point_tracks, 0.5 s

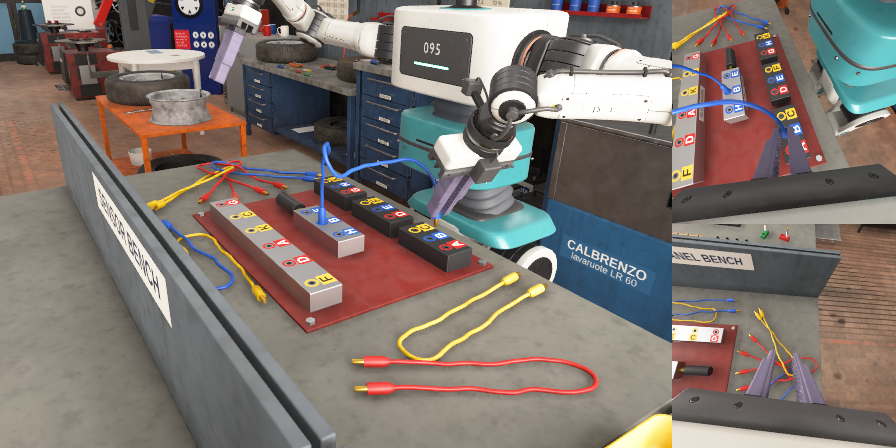R -276 -346 1278, -41 90 17, -46 -36 81, 30. L 177 -29 936, -23 55 80, 91 -16 38, 14. Base. Camera 1342, 1 -91 -41
0: (236.1, 26.1, 1.257)
1: (220.0, 76.9, 1.258)
2: (213.9, 73.8, 1.298)
10: (468.3, 160.7, 0.840)
11: (446.7, 204.4, 0.942)
12: (430.2, 207.4, 0.930)
base: (0.000, 0.000, 0.000)

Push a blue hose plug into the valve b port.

0: (236.1, 26.2, 1.257)
1: (219.9, 77.0, 1.258)
2: (213.9, 73.8, 1.298)
10: (462.4, 175.9, 0.861)
11: (437.7, 213.9, 0.964)
12: (427.7, 215.5, 0.957)
